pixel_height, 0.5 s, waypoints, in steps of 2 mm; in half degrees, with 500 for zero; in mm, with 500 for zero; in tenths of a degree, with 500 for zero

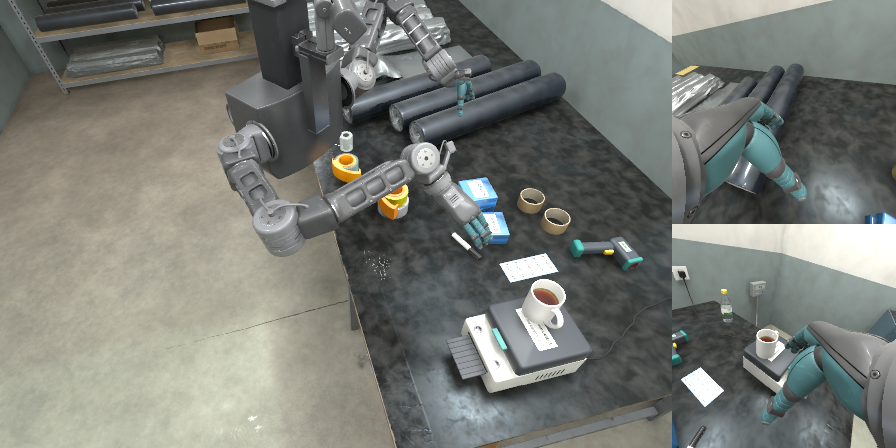R 290 804 691, 35 93 13, 51 -7 -86, 96, tips 15 -12 123, 21 106 124, 4 106 125, -13 107 122. L 412 866 1298, 29 94 -19, -49 -2 -87, 96, tips 15 12 123, 21 -106 124, 4 -106 125, -13 -107 122. Base. Camera 1914, -4 75 66, 100 5 0

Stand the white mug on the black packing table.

R469223555500500500500 L465104524500500500500 B526539599
